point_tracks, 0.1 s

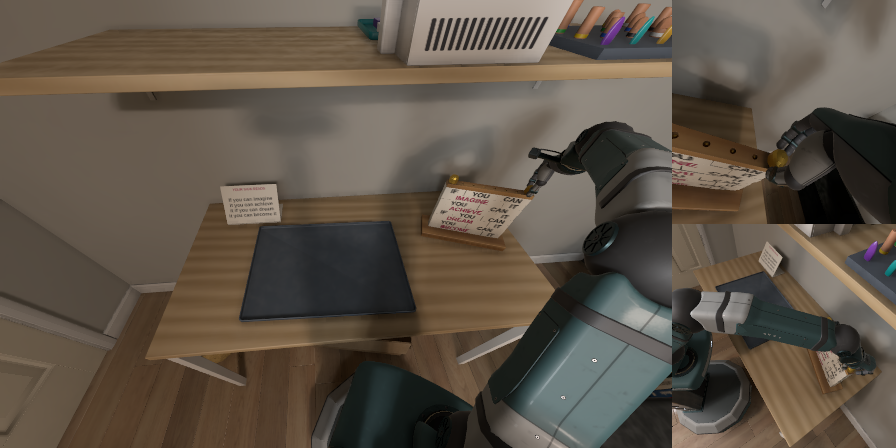R 583 -106 666, -1 64 77, 60 -61 52, 30, tips 15 24 124, 21 70 125, 4 69 125. Base. Head 26 49. Camera 1437, 0 -66 -75
0: (563.2, 151.9, 0.574)
1: (529.6, 192.0, 0.653)
2: (532.2, 183.2, 0.679)
3: (0.015, 0.024, 0.124)
4: (0.021, 0.070, 0.125)
5: (0.004, 0.069, 0.125)
base: (0.000, 0.000, 0.000)
head: (0.445, 0.848)

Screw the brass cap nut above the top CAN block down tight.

0: (555.8, 150.3, 0.579)
1: (531.0, 192.3, 0.652)
2: (530.2, 182.5, 0.681)
5: (0.004, 0.070, 0.125)
